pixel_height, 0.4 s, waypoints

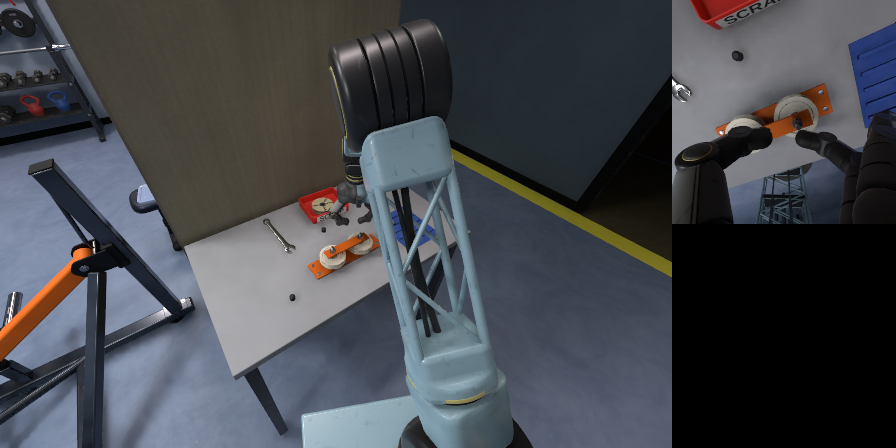R 59 664 709, 0 100 0, 99 0 13, 27, tips 0 -26 158, 30 118 163, 0 24 160, -30 125 157. Camera 788, 0 69 73, 100 0 0

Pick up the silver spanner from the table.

R306220092500467499501t500499500i500504497m500500500r500499501
